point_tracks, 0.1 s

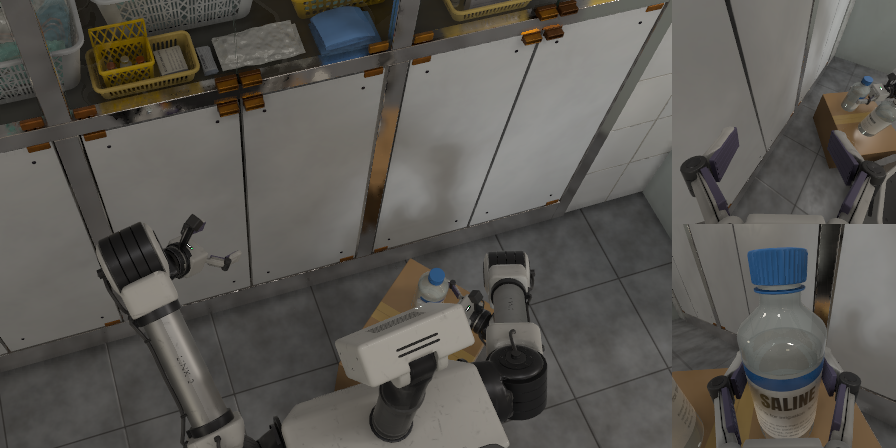R 232 167 2126, -82 -48 32, 57 -69 44, 72. L -246 34 1815, 54 -29 79, 75 59 -30, 96. Camera 2257, 6 -50 -86
0: (469.6, 314.4, 2.088)
1: (418.1, 303.3, 2.106)
2: (437.5, 276.6, 2.146)
10: (181.2, 256.7, 1.720)
11: (239.1, 255.2, 1.798)
12: (200.6, 222.6, 1.832)

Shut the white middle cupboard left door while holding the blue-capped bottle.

0: (469.1, 315.3, 2.089)
1: (418.2, 303.6, 2.108)
2: (436.4, 278.4, 2.147)
10: (181.5, 255.9, 1.722)
11: (239.4, 254.5, 1.800)
12: (200.9, 221.9, 1.834)
